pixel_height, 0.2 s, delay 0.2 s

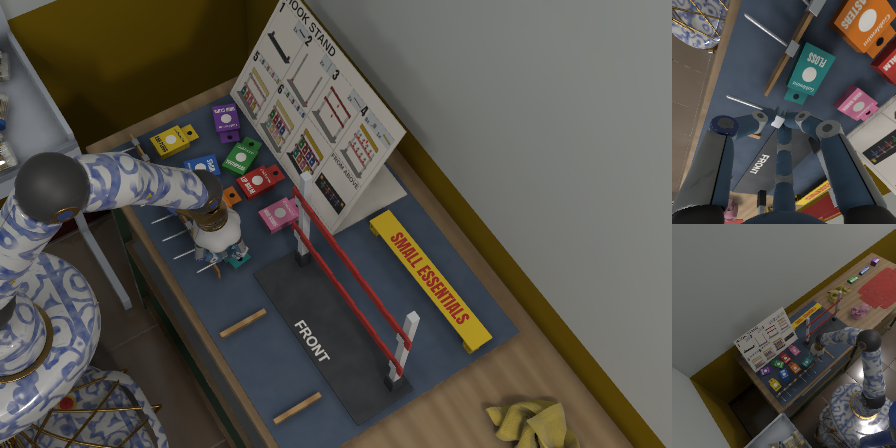R -131 1566 804, 11 99 7, 82 -13 56, 8, tips 0 -19 147, 7 4 146, -7 4 146. Base. Camera 1674, 4 87 48, 100 -5 0

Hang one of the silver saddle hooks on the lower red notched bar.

R270249163511498483492t500506497i497496498m504496498 B500500500
